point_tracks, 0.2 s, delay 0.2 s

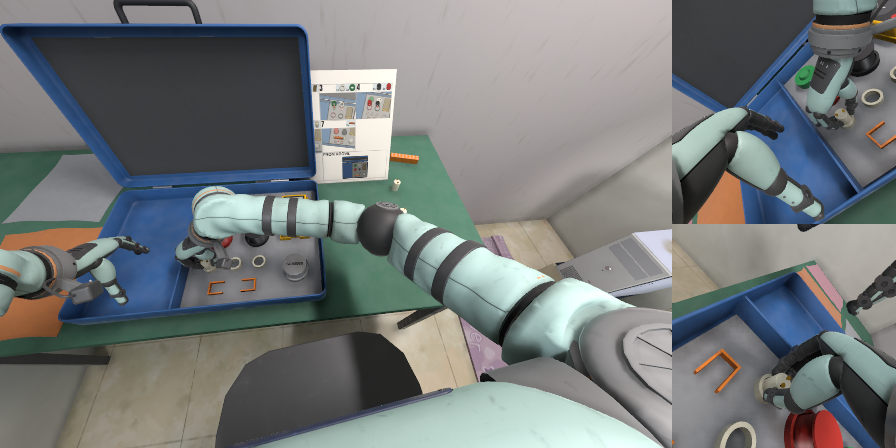R -304 92 526, -3 53 85, -99 9 -9, 15, tips 13 25 105, 18 51 105, 4 52 105. L -371 89 409, -1 61 79, 19 78 -60, 81, tips 13 10 103, 18 -89 104, 3 -89 105. Base. Head -12 49. Camera 1325, 3 -53 -84
0: (175.9, 238.3, 0.424)
1: (212.9, 261.7, 0.527)
2: (197.4, 263.3, 0.524)
3: (0.013, 0.025, 0.105)
4: (0.018, 0.051, 0.105)
5: (0.004, 0.052, 0.105)
10: (71.3, 234.2, 0.315)
11: (120.9, 299.1, 0.379)
12: (140.8, 248.7, 0.440)
13: (0.013, 0.010, 0.103)
14: (0.018, -0.089, 0.104)
15: (0.003, -0.089, 0.105)
base: (0.000, 0.000, 0.000)
head: (-0.202, 0.851)

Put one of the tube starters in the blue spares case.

0: (176.7, 238.6, 0.427)
1: (213.9, 261.8, 0.530)
2: (197.3, 263.6, 0.527)
3: (0.013, 0.023, 0.105)
4: (0.018, 0.053, 0.105)
5: (0.004, 0.054, 0.105)
10: (71.7, 234.1, 0.315)
11: (121.0, 299.0, 0.379)
12: (140.9, 248.7, 0.440)
